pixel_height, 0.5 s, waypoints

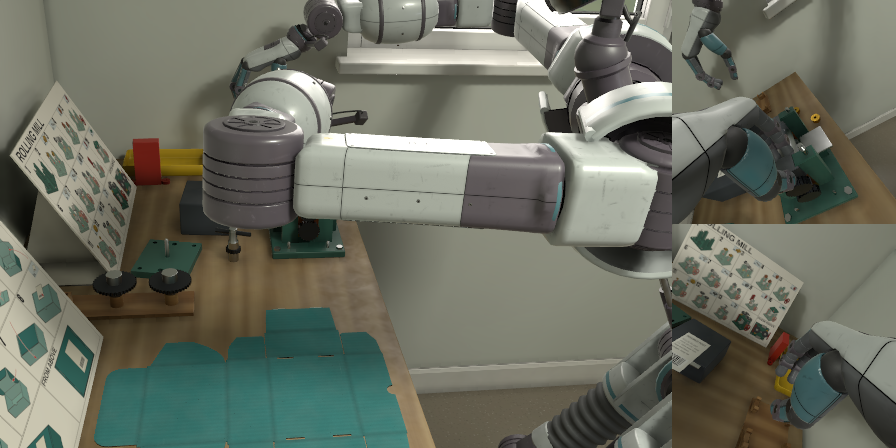R -154 553 1617, -13 99 -1, -99 -13 -6, 35, tips 21 31 153, 34 86 155, 9 86 155. L -23 617 1328, 3 100 1, 17 0 -99, 21, tips 21 -37 153, 33 -78 155, 9 -79 155. Base. Camera 758, 2 47 88, 100 -5 0

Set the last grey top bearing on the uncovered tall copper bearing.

R257105206500500500501t500500500i500500500m500500500 L308184143500500500505t500503500i500497500m500497500 B500500500
